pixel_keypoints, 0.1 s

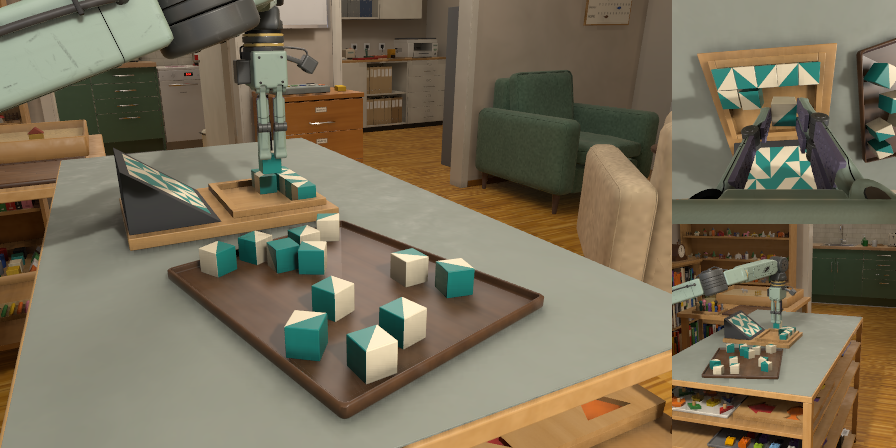R -110 -129 864, 1 95 32, 35 30 -89, 31. Base. Camera 272, -2 -94 -33

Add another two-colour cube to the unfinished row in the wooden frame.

R427272518428380515436386522 B500500500
